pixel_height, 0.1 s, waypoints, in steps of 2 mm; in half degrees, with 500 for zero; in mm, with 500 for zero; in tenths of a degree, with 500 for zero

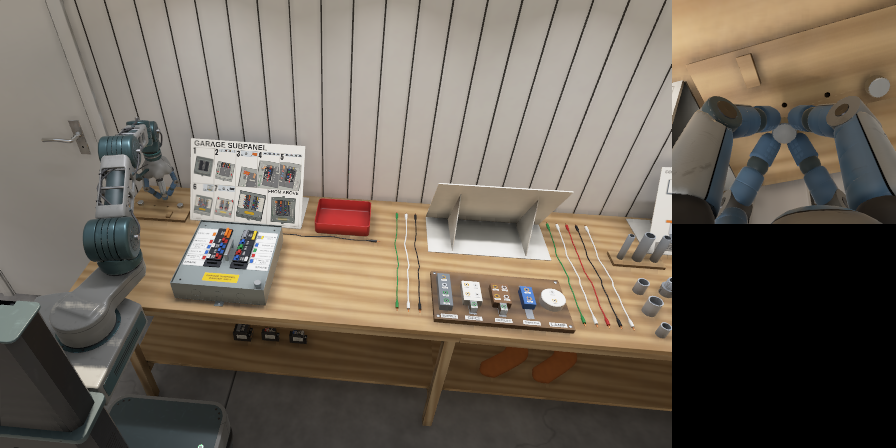R -638 1063 1420, 0 100 0, -42 0 91, 17, tips 0 -18 157, 18 0 157, 0 18 158, -18 0 157. Base. Camera 1939, 1 65 76, 100 -1 0

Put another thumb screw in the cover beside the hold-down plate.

R162186454500500501485t500507497i489500495m501488494r509500496 B500500500
